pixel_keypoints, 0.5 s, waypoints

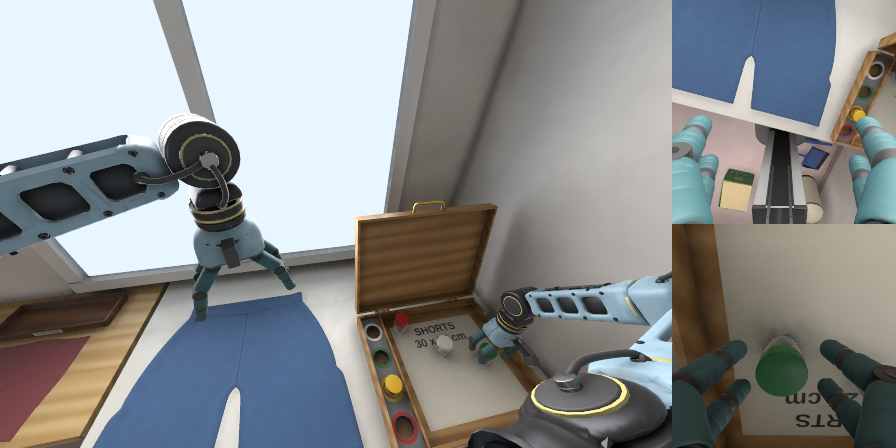R 442 367 649, 1 83 56, -98 11 -15, 58, tips 19 -37 131, 19 37 131, -19 37 131, -19 -38 131. L -145 104 361, 0 83 56, 90 -24 36, 112, tips 19 66 131, 19 -66 131, -19 -66 131, -19 66 131. Base. Head -26 34. Camera 730, 0 -83 -56

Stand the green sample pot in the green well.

R669652500656685496645689504t500520500i500480500m500481500r500519500 L390504499450575500365617500
